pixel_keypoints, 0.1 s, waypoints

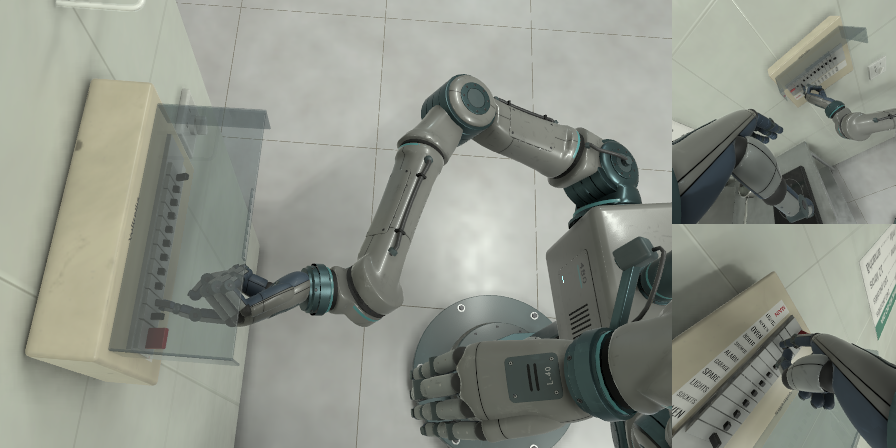R -168 47 785, -76 -63 -15, -55 75 -36, 0, tips 33 78 94, 40 110 115, 5 29 74, -8 26 69, -19 29 64. L 133 143 599, 0 34 94, 100 -5 2, 93, tips 15 10 122, 21 -103 119, 4 -105 123, -13 -106 119, -28 -102 98. Camera 2183, 1 -34 -94

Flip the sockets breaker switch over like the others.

R438641480367538479357557478t500500500i488501501m500500500r500500500l501500501 L678702498704724499584734498
